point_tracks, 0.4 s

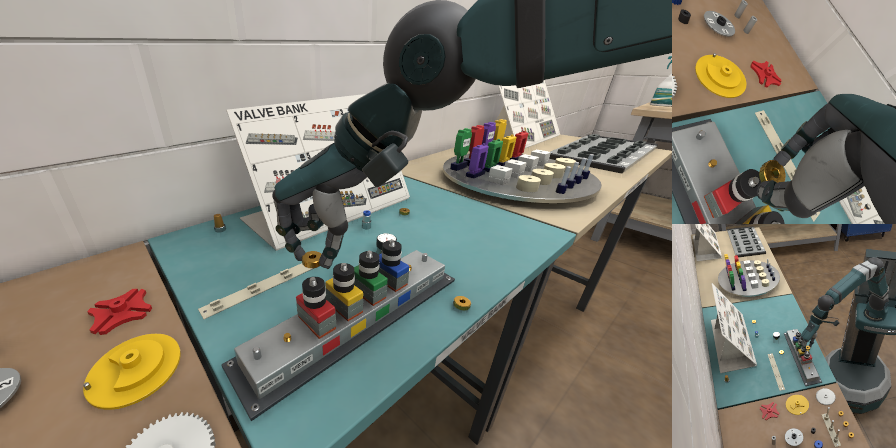R -29 36 380, 2 88 48, -91 -19 38, 10, tips 16 29 124, 16 63 125, 7 45 63. Base. Camera 360, -2 -88 -47
0: (303.9, 155.5, 0.322)
1: (321.9, 255.7, 0.374)
2: (299.9, 250.2, 0.386)
3: (0.016, 0.029, 0.124)
4: (0.016, 0.063, 0.125)
5: (0.007, 0.045, 0.063)
base: (0.000, 0.000, 0.000)

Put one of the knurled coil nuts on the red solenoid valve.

0: (302.8, 165.0, 0.326)
1: (317.2, 261.9, 0.380)
2: (302.8, 258.1, 0.388)
3: (0.016, 0.038, 0.121)
4: (0.017, 0.053, 0.122)
